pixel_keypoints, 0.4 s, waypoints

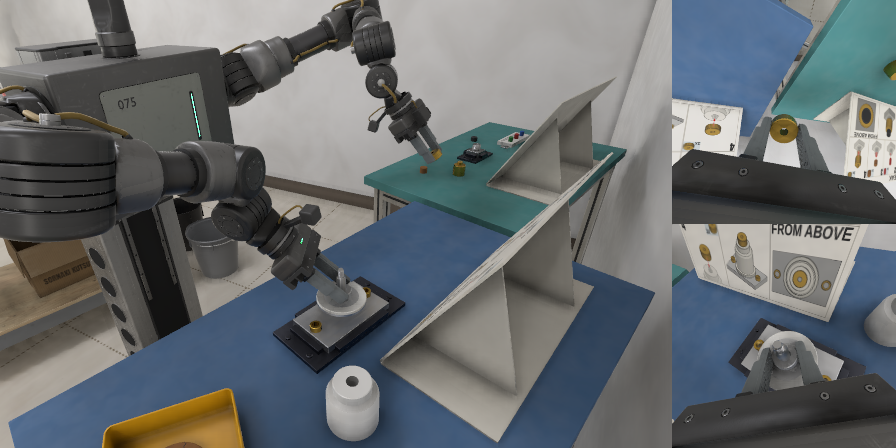R 8 108 682, 74 62 27, -10 50 -86, 33. L 231 -170 963, 61 75 26, 51 -63 59, 35. Base. Camera 510, -3 -86 -50

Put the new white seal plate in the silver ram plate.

R450549519504605498503617539 L567332500596389489593396511 B500500500
